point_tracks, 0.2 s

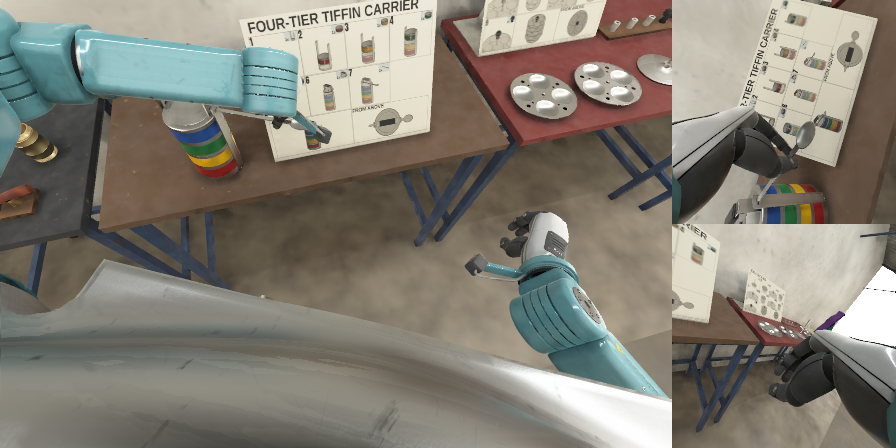R 313 20 531, 6 3 100, 63 -78 -1, 13, tips 15 33 124, 21 61 125, 5 60 125. L -109 -202 570, -33 28 90, -20 91 -36, 0, tips 15 -37 125, 16 -56 126, 6 -44 70. Base. Camera 617, 0 -44 -90
0: (556.7, 234.5, 0.411)
1: (505.0, 241.3, 0.531)
2: (516.8, 227.0, 0.530)
3: (0.015, 0.033, 0.124)
4: (0.021, 0.061, 0.125)
5: (0.005, 0.060, 0.125)
10: (290.4, 71.3, 0.462)
11: (276.5, 121.7, 0.567)
12: (279.3, 113.4, 0.574)
13: (0.015, -0.037, 0.125)
14: (0.016, -0.056, 0.126)
15: (0.006, -0.044, 0.070)
base: (0.000, 0.000, 0.000)

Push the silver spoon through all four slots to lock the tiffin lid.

0: (556.7, 234.6, 0.411)
1: (505.0, 241.3, 0.531)
2: (516.8, 227.0, 0.530)
10: (287.3, 70.9, 0.463)
11: (273.9, 121.3, 0.567)
12: (276.7, 113.1, 0.574)
13: (0.016, -0.041, 0.124)
14: (0.016, -0.052, 0.125)
15: (0.006, -0.044, 0.069)
